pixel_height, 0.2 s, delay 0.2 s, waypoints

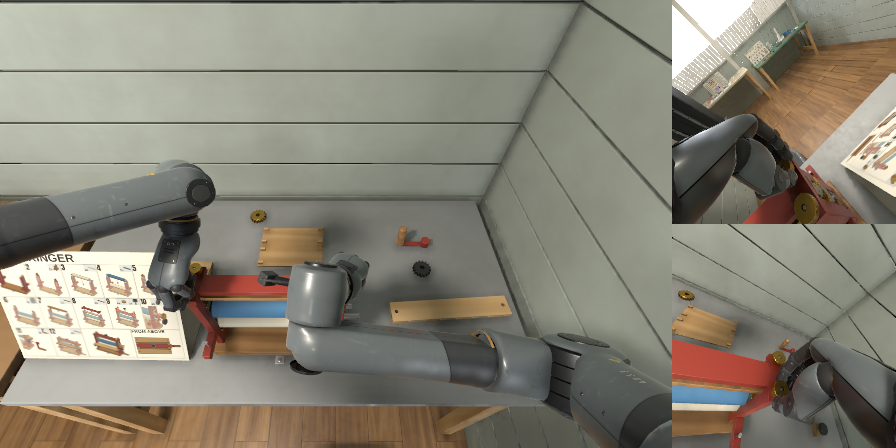R 9 566 296, 1 100 0, 45 0 89, 15, tips 15 30 123, 25 64 124, 6 59 125, -14 43 56. L -297 565 298, 0 100 1, 19 -1 98, 14, tips 18 -31 123, 25 -59 124, 6 -64 123, -14 -43 56. Base. Head 0 50. Camera 851, 0 77 64, 100 0 0

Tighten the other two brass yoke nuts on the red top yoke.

R338288292500498500503t500498500i500502500m500502500r500500500 L182289292500500500503t500502500i500499500m500498501r500500500 B500500500 E501499
